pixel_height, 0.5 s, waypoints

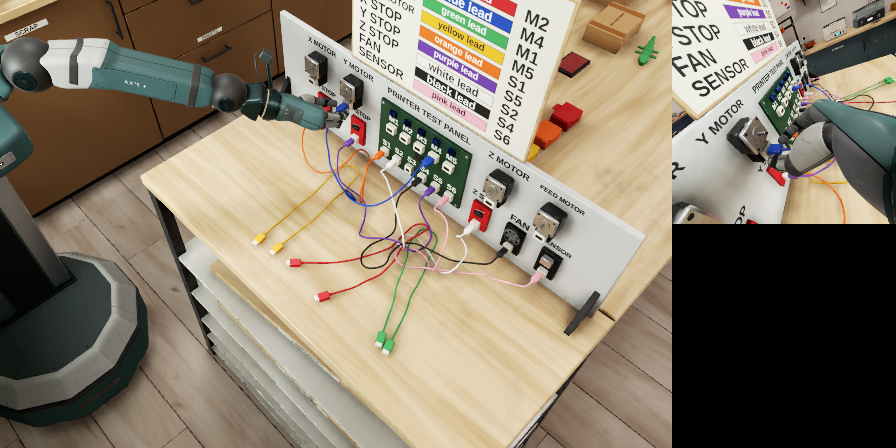R -2 849 981, 66 42 62, 66 7 -75, 11, tips 15 28 124, 15 65 125, 6 44 75. Base. Camera 1009, -1 78 62, 100 1 0

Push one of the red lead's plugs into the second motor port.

R310104198489500501505t500497500i500503500m500500499 B500500500
